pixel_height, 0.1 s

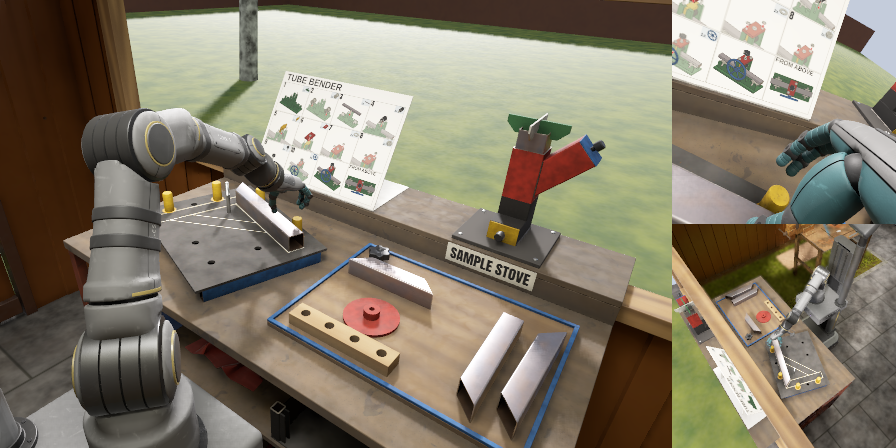R -91 486 958, -10 94 33, 89 -6 46, 50, tips 13 8 104, 18 71 105, 4 71 105. Base. Camera 604, 2 48 88, 100 -4 0

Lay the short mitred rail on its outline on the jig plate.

R306214118489517493501t500500500i500500500m500500500 B500500500
